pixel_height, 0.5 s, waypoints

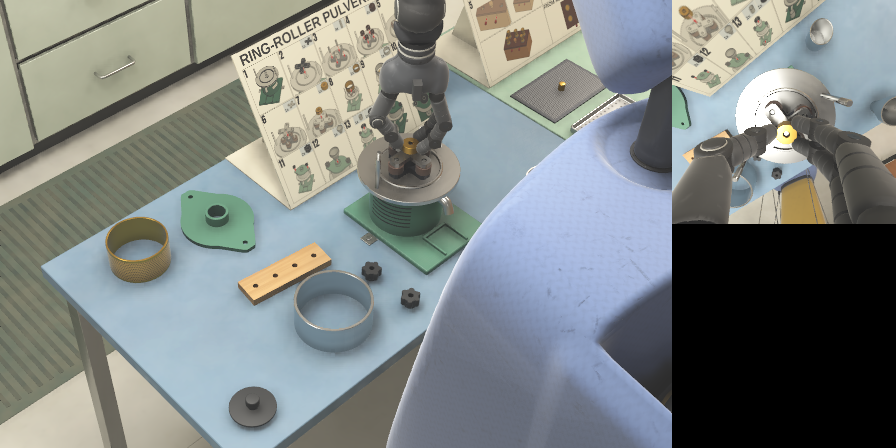R 141 1177 1364, 0 100 1, 100 0 5, 18, tips 0 -20 176, 15 19 178, -15 22 178. Base. Camera 1360, 1 71 70, 100 -1 0

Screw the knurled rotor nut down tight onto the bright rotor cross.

R409137183500609500485t500508497i500493498m500492497 B500500500
